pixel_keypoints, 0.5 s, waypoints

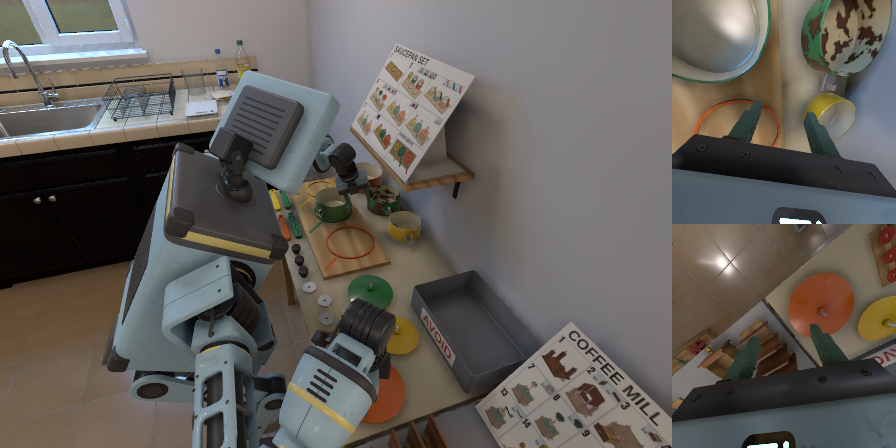R 52 327 676, 1 79 61, 11 -61 79, 70. L 87 -81 1272, 32 68 66, 95 -27 -18, 60. Base. Camera 1602, -1 -79 -62

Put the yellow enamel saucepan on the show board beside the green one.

R528695500524781500526714500 L537468491561488493542507489 B500500500
